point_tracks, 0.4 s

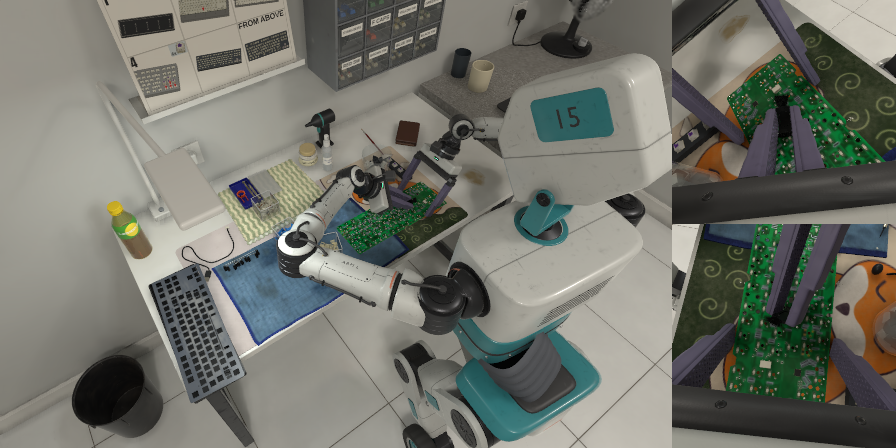R 246 -76 1343, -41 77 49, -57 -64 52, 119. L 216 -66 1315, 69 20 69, 14 90 -40, 16. Base. Camera 1021, -1 -62 -78
0: (434.3, 166.7, 1.283)
1: (429.4, 212.7, 1.307)
2: (399.6, 185.5, 1.379)
10: (381.7, 191.2, 1.232)
11: (407.1, 206.6, 1.308)
12: (404.7, 196.0, 1.323)
base: (0.000, 0.000, 0.000)

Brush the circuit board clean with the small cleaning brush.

0: (434.2, 166.9, 1.284)
1: (428.6, 212.3, 1.309)
2: (400.2, 186.3, 1.378)
10: (381.7, 192.9, 1.232)
11: (406.8, 207.0, 1.310)
12: (404.9, 198.8, 1.321)
